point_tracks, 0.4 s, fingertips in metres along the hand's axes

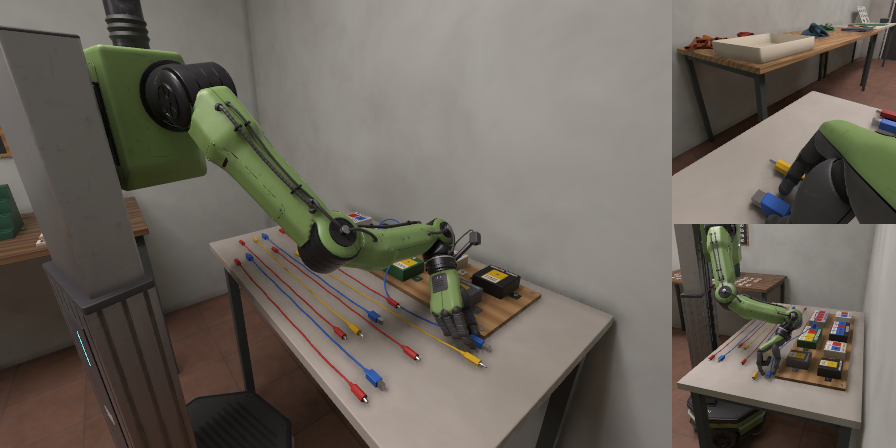R 273 225 629, 49 87 2, -52 31 -79, 11, tips 16 29 124, 15 67 125, 6 43 74, -10 40 66. Base. Camera 1258, -2 -93 -36
0: (442.9, 283.5, 0.627)
1: (473.3, 331.2, 0.642)
2: (470.5, 340.5, 0.617)
3 thumb: (0.016, 0.029, 0.124)
4 index: (0.015, 0.067, 0.125)
5 middle: (0.006, 0.043, 0.074)
6 ring: (-0.010, 0.040, 0.066)
base: (0.000, 0.000, 0.000)

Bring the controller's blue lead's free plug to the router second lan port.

0: (443.3, 285.8, 0.628)
1: (473.3, 333.0, 0.644)
2: (470.4, 342.8, 0.618)
3 thumb: (0.015, 0.029, 0.124)
4 index: (0.015, 0.064, 0.125)
5 middle: (0.006, 0.044, 0.074)
